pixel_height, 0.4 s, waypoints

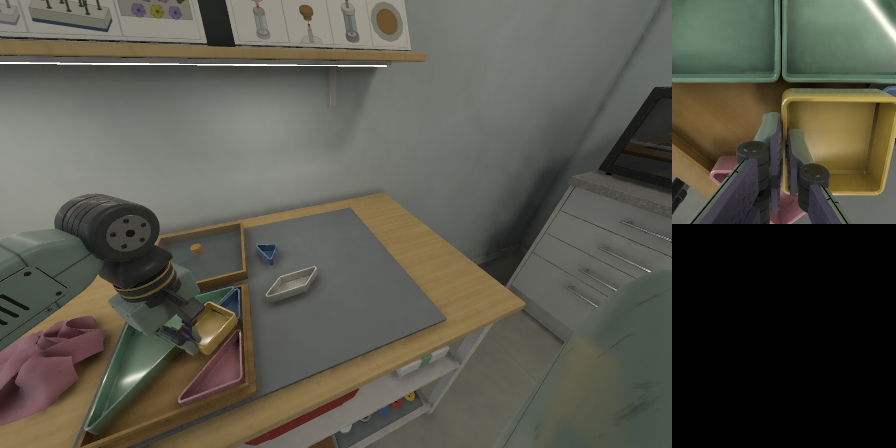R -262 395 214, 0 100 0, 41 0 91, 3. Base. Camera 472, 0 56 83, 100 0 0

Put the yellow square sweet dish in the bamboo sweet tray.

R190341067500500500497 B500500500
